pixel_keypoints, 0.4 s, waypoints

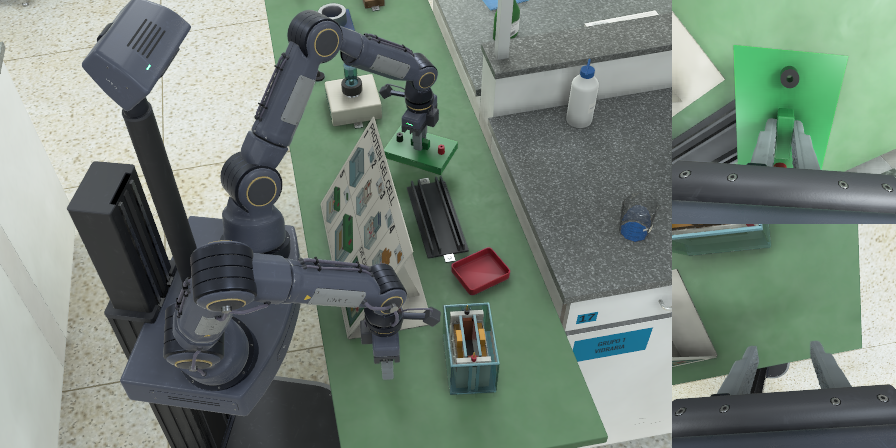R 98 260 1597, 8 66 75, 1 75 -67, 57. L 212 -206 2093, 8 66 74, 47 -68 56, 15. Base. Camera 1537, -8 -67 -74

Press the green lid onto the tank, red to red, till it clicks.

R547646500 L595352426598404427590413431
